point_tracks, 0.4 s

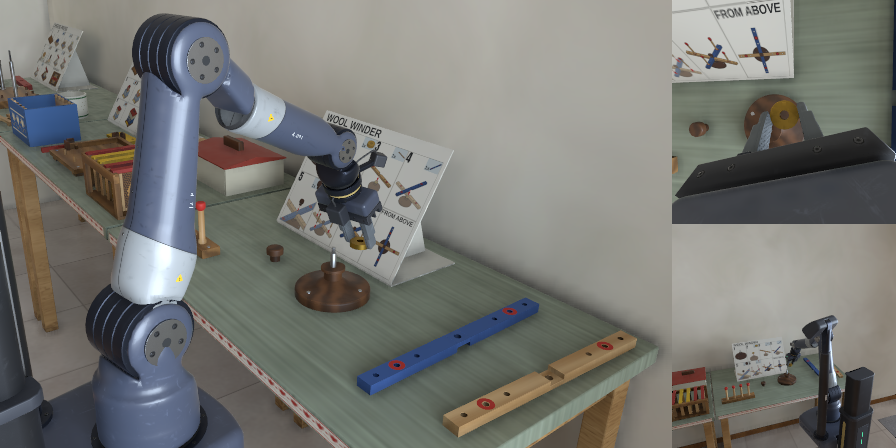R 45 26 1251, 24 71 67, 80 25 -55, 39. Base. Camera 625, 3 -92 -38
0: (344.1, 190.1, 1.171)
1: (346.2, 232.8, 1.267)
2: (371.5, 241.0, 1.234)
base: (0.000, 0.000, 0.000)

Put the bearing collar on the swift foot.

0: (317.5, 185.5, 1.174)
1: (323.1, 229.1, 1.268)
2: (343.4, 235.4, 1.242)
